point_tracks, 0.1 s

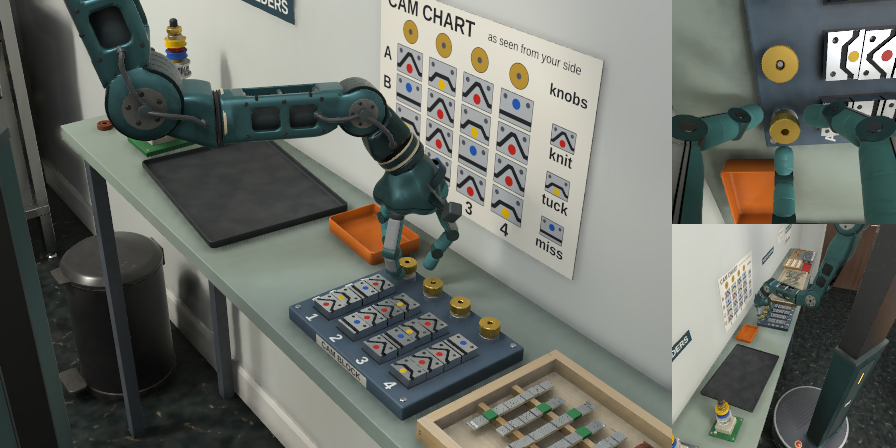R 100 51 1260, 1 87 50, -100 1 -1, 41, tips 0 -29 152, 24 14 152, -25 15 153. Base. Camera 729, -1 -87 -50
0: (409.8, 182.9, 1.200)
1: (428.8, 259.0, 1.260)
2: (385.0, 259.7, 1.260)
3: (0.000, -0.029, 0.152)
4: (0.024, 0.014, 0.152)
5: (-0.025, 0.015, 0.153)
base: (0.000, 0.000, 0.000)

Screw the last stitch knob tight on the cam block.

0: (409.7, 183.0, 1.200)
1: (428.4, 259.3, 1.260)
2: (385.3, 259.7, 1.260)
3: (0.000, -0.028, 0.152)
5: (-0.024, 0.013, 0.153)
